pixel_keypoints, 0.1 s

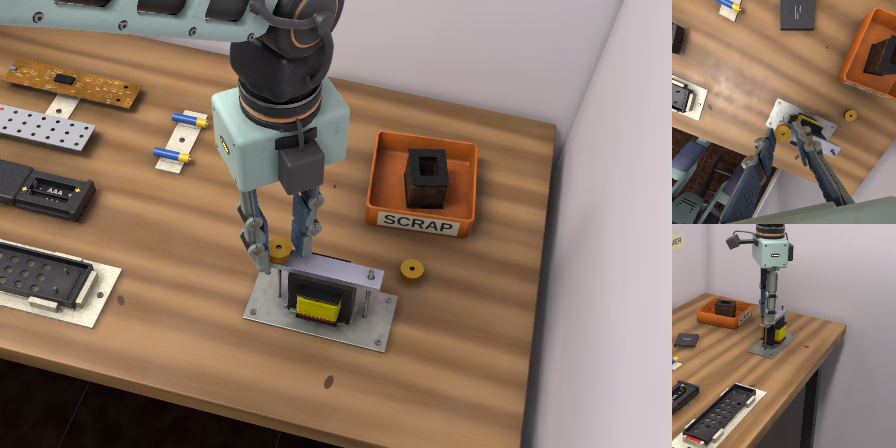R -53 17 774, -5 62 78, 90 -32 31, 31. Camera 727, 6 -61 -79

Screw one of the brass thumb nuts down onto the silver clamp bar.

R444397500427550493461501507
